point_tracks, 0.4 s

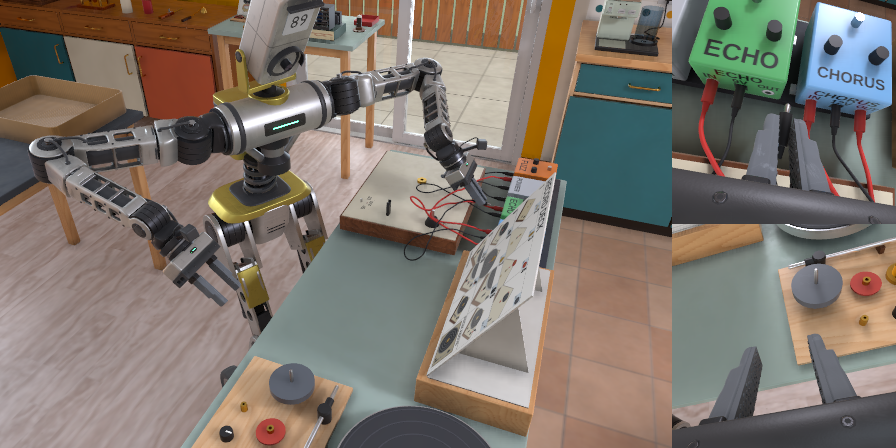R -220 137 1142, 71 69 11, -40 53 -75, 41. L 394 -67 1536, 60 77 23, -40 53 -75, 11. Base. Camera 948, -1 -82 -58
0: (182.4, 250.1, 1.129)
1: (234.5, 281.6, 1.165)
2: (218.1, 300.4, 1.119)
10: (455.7, 163.2, 1.508)
11: (478.6, 201.0, 1.524)
12: (480.9, 195.5, 1.547)
base: (0.000, 0.000, 0.000)

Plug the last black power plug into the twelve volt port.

10: (465.9, 149.5, 1.585)
11: (488.2, 184.5, 1.606)
12: (489.5, 181.1, 1.621)
